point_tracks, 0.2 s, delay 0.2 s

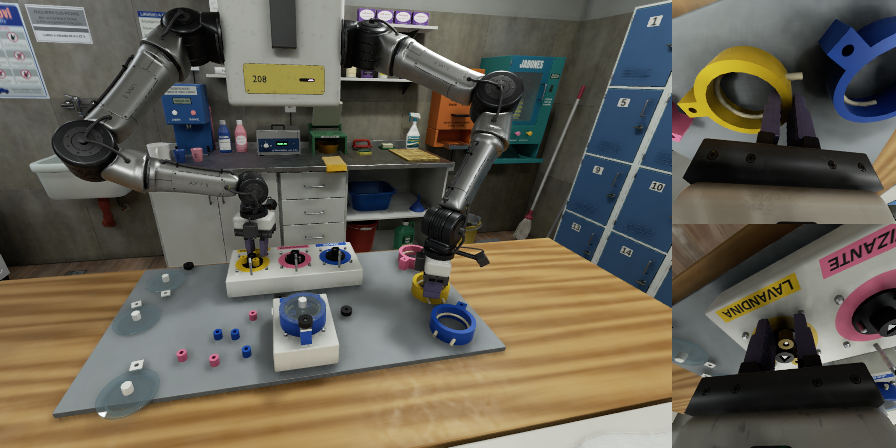R -210 69 836, -2 91 42, 100 5 -6, 24. L 231 160 754, -2 91 42, -25 40 -88, 12. Base. Camera 504, 2 -91 -42
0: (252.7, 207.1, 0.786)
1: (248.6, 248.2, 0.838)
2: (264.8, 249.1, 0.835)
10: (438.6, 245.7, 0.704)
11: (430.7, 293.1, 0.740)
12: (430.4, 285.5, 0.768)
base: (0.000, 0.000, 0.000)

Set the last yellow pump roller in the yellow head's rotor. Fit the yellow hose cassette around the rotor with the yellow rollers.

0: (245.8, 195.6, 0.767)
1: (242.0, 238.4, 0.818)
2: (258.6, 239.3, 0.816)
10: (434.2, 226.8, 0.688)
11: (426.9, 274.9, 0.729)
12: (425.8, 270.2, 0.747)
